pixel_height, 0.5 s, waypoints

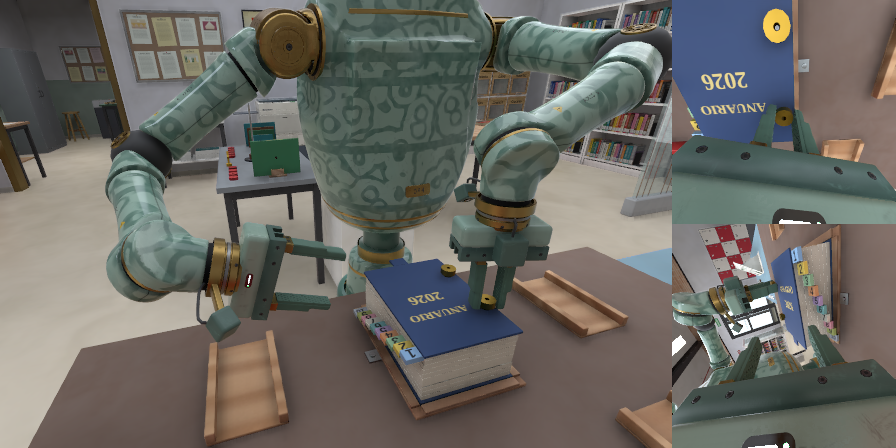R -17 249 387, 91 31 28, -30 95 -9, 65. L 208 296 400, 0 100 -1, 100 0 -1, 23. Base. Camera 403, -1 40 92, 100 3 0

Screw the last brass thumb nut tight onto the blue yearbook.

R327278155 L486297108500628499490 B500500500
